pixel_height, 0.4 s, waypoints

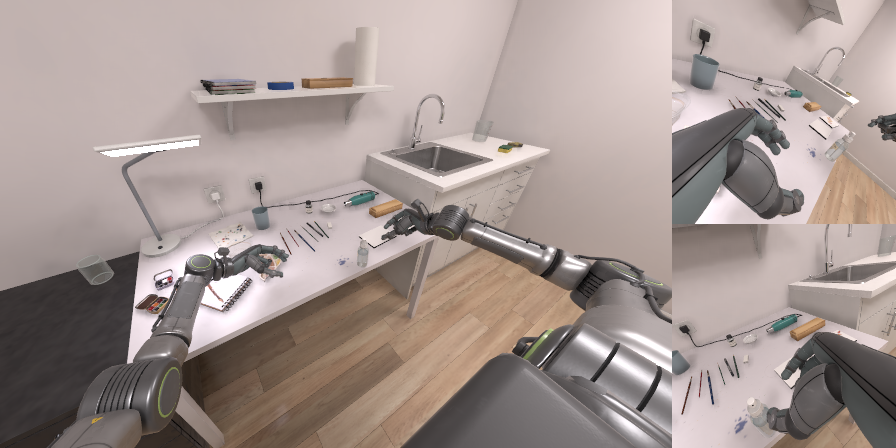R 182 494 681, -69 70 20, 28 0 96, 29, tips 18 23 148, 18 88 149, 7 52 88, -12 48 79, -26 47 71. L -191 573 588, 89 46 0, 0 0 -100, 64, tips 18 -15 148, 28 -97 149, 7 -97 149, -12 -48 78, -25 -47 71. Head -32 34. Camera 674, 0 56 83, 100 0 0

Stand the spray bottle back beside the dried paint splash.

done
